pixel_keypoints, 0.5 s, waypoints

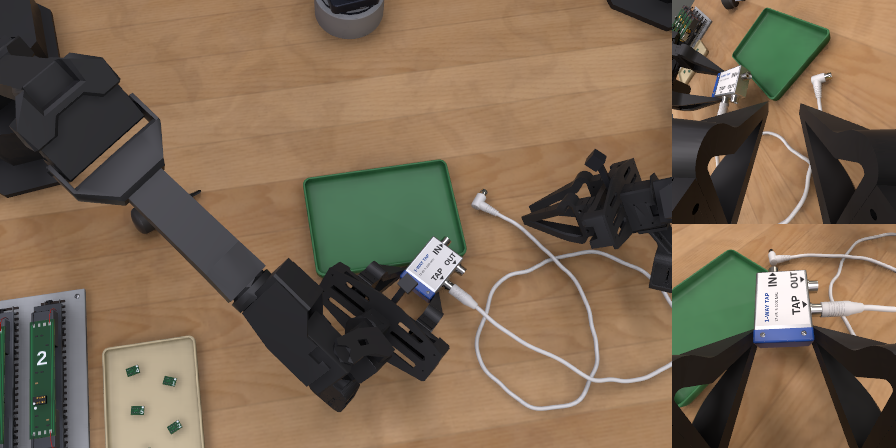R 92 76 843, 48 -27 83, 77 58 -26, 44. L 235 -10 845, -76 18 62, 50 -45 74, 27. Camera 863, 0 -37 -93

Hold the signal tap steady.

R570565532586490527628530530 L783461518688477516676504517
